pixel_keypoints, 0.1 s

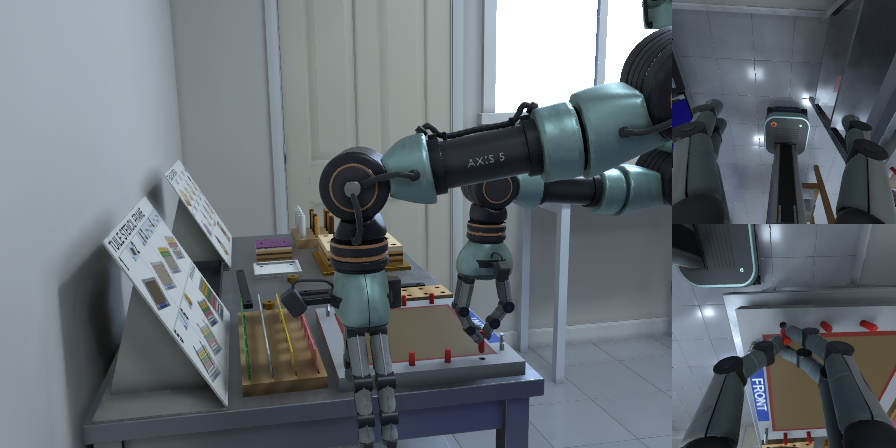R 234 170 1039, 0 98 18, -98 3 -17, 0, tips 0 -8 145, 12 10 148, -12 2 144. L 30 188 694, 4 98 20, -15 -19 97, 126, tips 0 75 145, 12 -74 147, -12 -74 147. Base. Camera 450, -3 -98 -20

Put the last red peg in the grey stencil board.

R649550507650659501639659500t500508497i500486494m500498499 L523600500 B500500500
